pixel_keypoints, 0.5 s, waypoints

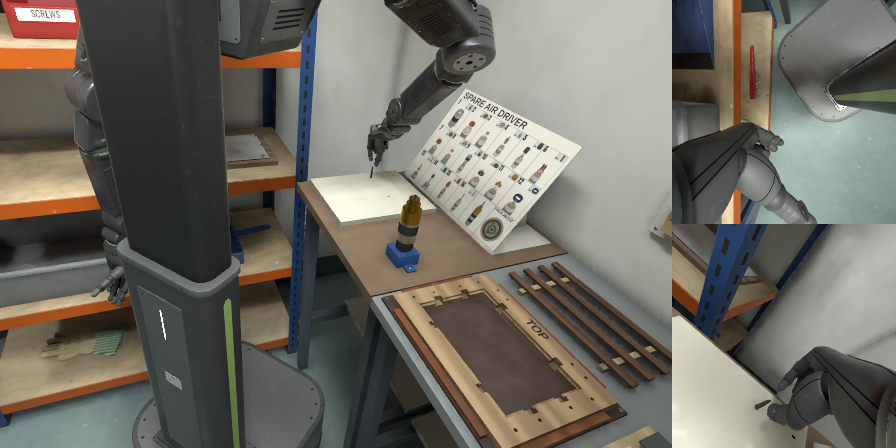R 109 -185 1218, -9 83 55, -37 -54 76, 11, tips 12 23 104, 13 56 105, 5 37 62, -8 34 56, -18 33 50. L -547 176 1009, -41 86 -31, -4 -36 -93, 81, tips 13 10 103, 18 -89 104, 3 -90 105, -11 -90 102, -24 -88 86. Base. Camera 1375, 9 -83 -55

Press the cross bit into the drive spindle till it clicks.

R542351505539415502533406507i499500500m500500499r500500499l500499499 L300542500t500500500i500500500m500500500l500500500 B500500500
